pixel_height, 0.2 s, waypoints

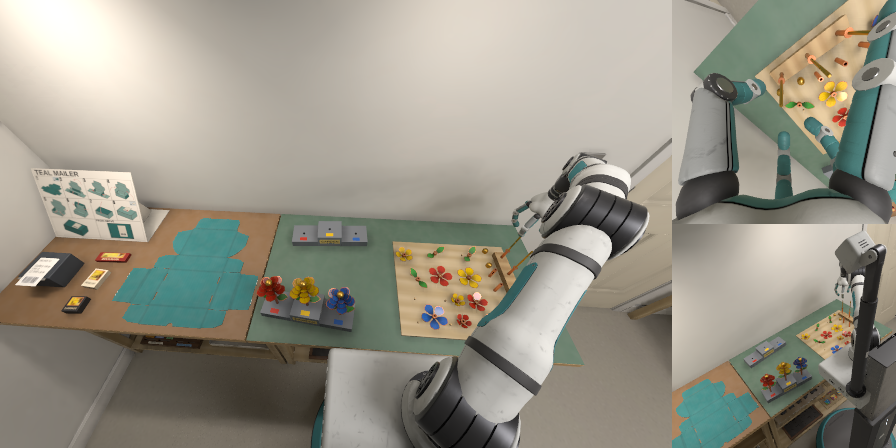R 662 674 546, -1 100 -1, -100 -1 6, 63, tips 0 -47 147, 113 -37 129, 21 29 147, -21 29 147, -113 -37 129. Base. Camera 895, 0 76 64, 100 0 0

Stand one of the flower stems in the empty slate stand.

R527229210501500499462t500525499i499501501m490486500r510486500l501501501 B500500500
